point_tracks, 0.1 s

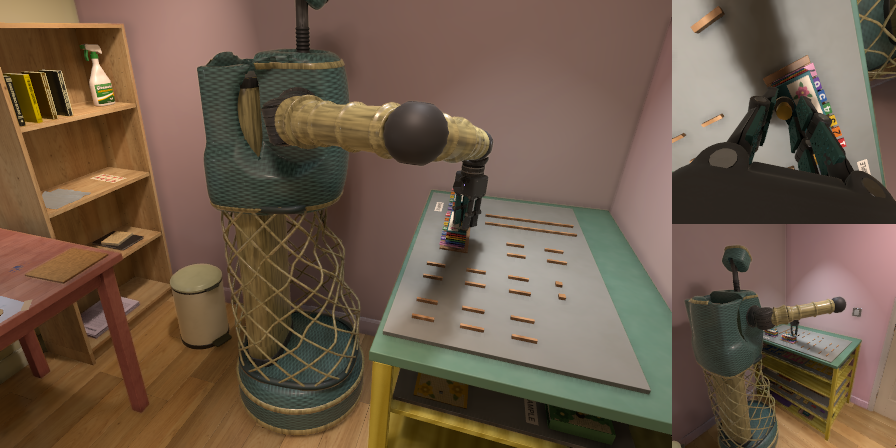R 392 -13 1256, 0 90 43, -46 -38 80, 27. Base. Camera 632, 0 -90 -43
0: (469.9, 181.1, 1.204)
1: (469.9, 221.5, 1.237)
2: (458.8, 215.7, 1.275)
base: (0.000, 0.000, 0.000)

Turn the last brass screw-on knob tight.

0: (470.1, 180.8, 1.204)
1: (471.7, 220.5, 1.242)
2: (457.2, 216.1, 1.270)
